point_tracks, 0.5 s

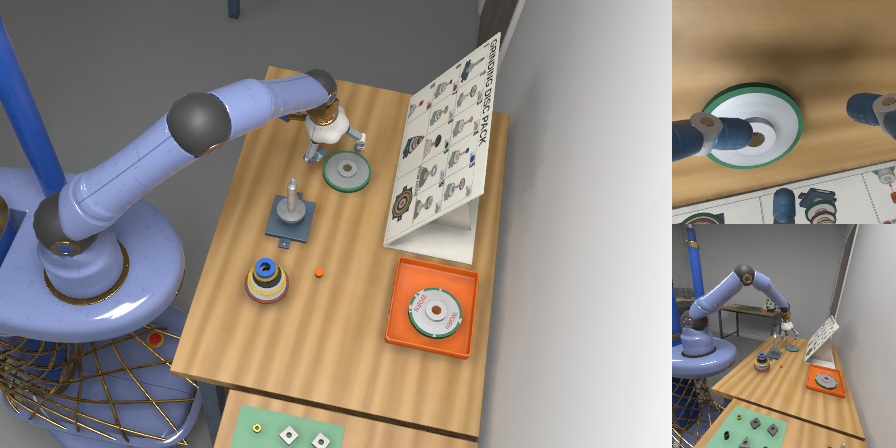R -8 -175 1655, 11 31 94, 65 -74 17, 77, tips 0 -30 132, 47 27 145, -47 27 145. Base. Camera 1402, 8 -51 -86
0: (324.8, 118.8, 1.542)
1: (317.1, 159.0, 1.647)
2: (345.8, 126.9, 1.664)
3: (0.000, -0.030, 0.132)
4: (0.047, 0.027, 0.145)
5: (-0.047, 0.027, 0.145)
base: (0.000, 0.000, 0.000)

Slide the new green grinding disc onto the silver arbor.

0: (328.7, 126.6, 1.539)
1: (318.6, 170.1, 1.642)
2: (349.4, 129.2, 1.664)
4: (0.060, 0.035, 0.147)
5: (-0.060, 0.035, 0.147)
